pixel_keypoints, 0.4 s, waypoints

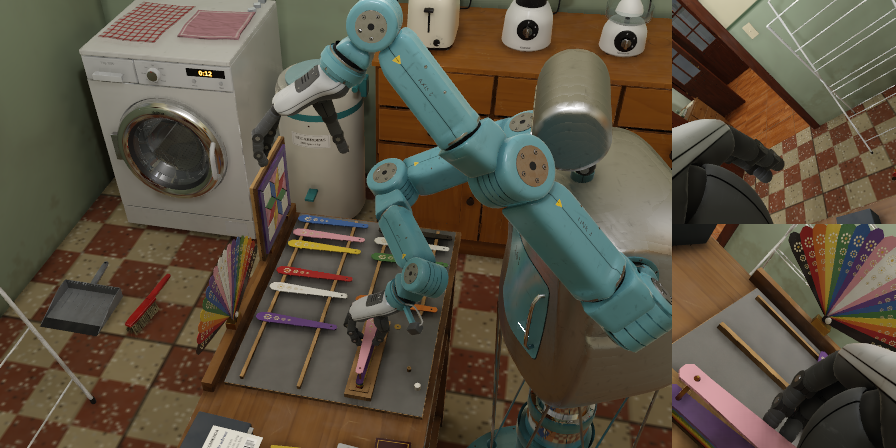R 66 240 1516, 1 75 67, -96 -17 21, 18, tips 14 30 124, 24 62 125, 6 64 125. L -48 -108 1065, 4 77 63, 99 -11 7, 96, tips 15 12 123, 21 -106 124, 4 -106 125. Base. Camera 1225, -4 -77 -63

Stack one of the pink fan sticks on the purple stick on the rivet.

R531618505535676506524674504t502506499i499498500m500497499 L461278500 B500500500
